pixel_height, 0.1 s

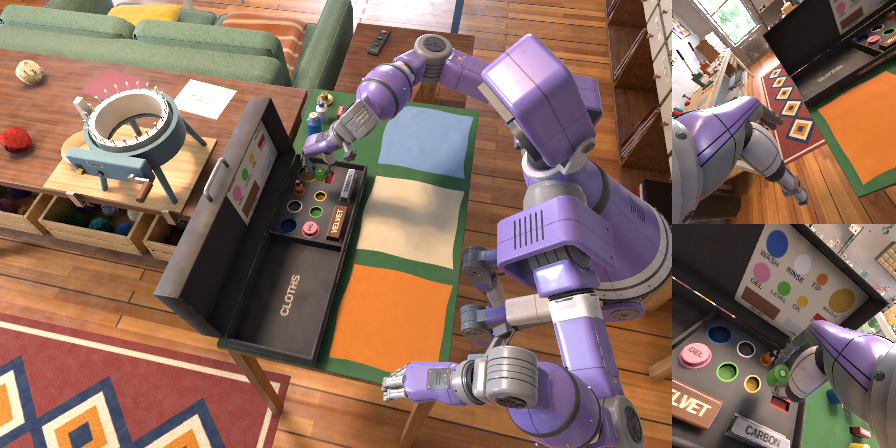R -84 981 800, 1 100 0, -96 1 27, 23, tips 15 26 124, 25 64 126, 7 64 125, -10 43 56. L 117 888 218, 0 100 0, 98 0 -18, 96, tips 15 12 123, 21 -106 124, 4 -106 125, -13 -107 122. Base. Camera 1096, -4 84 54, 100 4 0

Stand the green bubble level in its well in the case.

R314184111500500500485t502515496i498491498m500494498r500499500 L422388208500500500500 B500500500
